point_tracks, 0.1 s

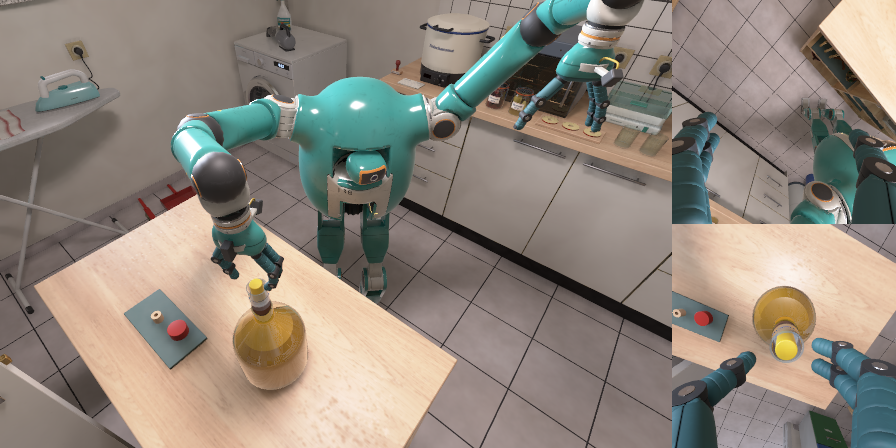R -159 99 659, 2 70 72, 98 14 -17, 55, tips 0 -37 145, 12 35 147, -12 36 147. L 445 -204 700, 0 72 70, -100 1 -1, 126, tips 0 75 145, 12 -74 147, -12 -74 147. Base. Camera 1668, 0 -72 -70
0: (236.7, 232.0, 0.573)
1: (232.4, 271.9, 0.665)
2: (269.7, 278.6, 0.652)
3: (0.000, -0.037, 0.145)
4: (0.012, 0.035, 0.147)
5: (-0.012, 0.036, 0.147)
10: (587.1, 58.9, 0.617)
11: (520.7, 121.6, 0.699)
12: (592.9, 121.1, 0.701)
13: (0.000, 0.075, 0.145)
14: (0.012, -0.074, 0.147)
15: (-0.012, -0.074, 0.147)
base: (0.000, 0.000, 0.000)

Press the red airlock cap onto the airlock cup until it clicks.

0: (217.8, 220.9, 0.564)
1: (212.3, 262.2, 0.658)
2: (257.6, 270.3, 0.642)
3: (0.000, -0.045, 0.145)
4: (0.012, 0.044, 0.147)
5: (-0.012, 0.044, 0.146)
10: (587.1, 58.7, 0.617)
11: (520.7, 121.4, 0.699)
12: (592.9, 121.0, 0.701)
